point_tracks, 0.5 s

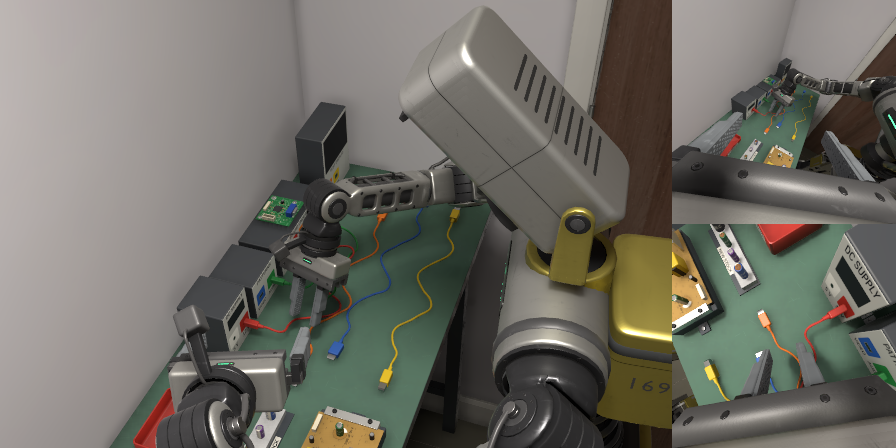R -52 154 1336, -18 92 35, -80 -35 49, 34. L -96 133 877, 11 -28 95, 99 -6 -13, 110. Base. Camera 1071, -6 -75 -66
0: (316.5, 249.2, 1.293)
1: (316.9, 318.7, 1.323)
2: (292.5, 306.0, 1.349)
10: (224.0, 391.9, 0.762)
11: (306.9, 338.2, 0.868)
12: (194.9, 342.8, 0.885)
base: (0.000, 0.000, 0.000)

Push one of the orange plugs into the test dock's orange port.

0: (306.1, 279.2, 1.259)
1: (315.6, 349.3, 1.288)
2: (286.3, 341.4, 1.306)
10: (224.2, 392.1, 0.762)
11: (307.1, 338.3, 0.868)
12: (195.0, 342.9, 0.885)
